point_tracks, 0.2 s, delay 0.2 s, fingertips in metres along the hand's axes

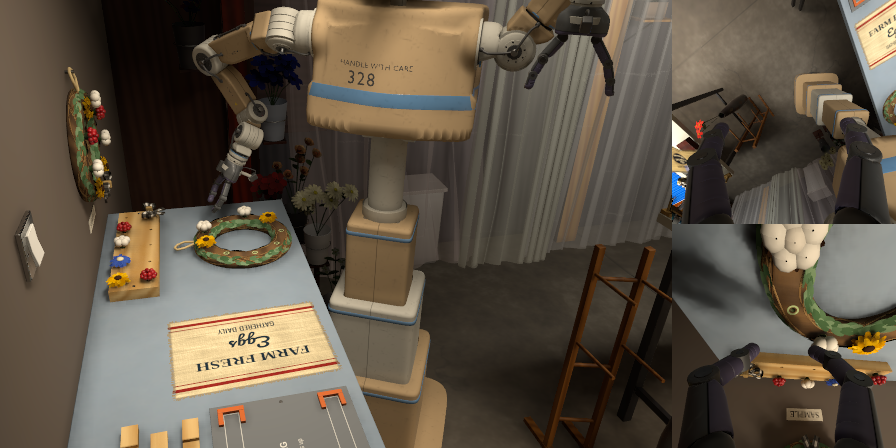R -373 -63 1786, -50 83 24, 34 44 -83, 56, tips 0 -37 145, 0 36 146. L 452 -268 1141, -3 89 46, -97 -14 21, 126, tips 0 75 146, 0 -74 147. Base. Camera 1719, 3 -89 -46
0: (230.0, 168.4, 1.757)
1: (210.1, 197.2, 1.818)
2: (214.2, 207.6, 1.754)
3 thumb: (0.000, -0.037, 0.145)
4 index: (0.000, 0.036, 0.146)
10: (582.1, 19.7, 1.085)
11: (529.3, 81.1, 1.156)
12: (608.7, 87.9, 1.125)
13 thumb: (0.000, 0.075, 0.146)
14 index: (0.000, -0.074, 0.147)
base: (0.000, 0.000, 0.000)

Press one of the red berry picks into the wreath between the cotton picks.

0: (196.4, 171.2, 1.729)
1: (177.4, 200.3, 1.790)
2: (180.4, 211.0, 1.726)
4 index: (0.000, 0.037, 0.146)
10: (582.0, 19.7, 1.085)
11: (529.2, 81.2, 1.156)
12: (608.6, 88.0, 1.124)
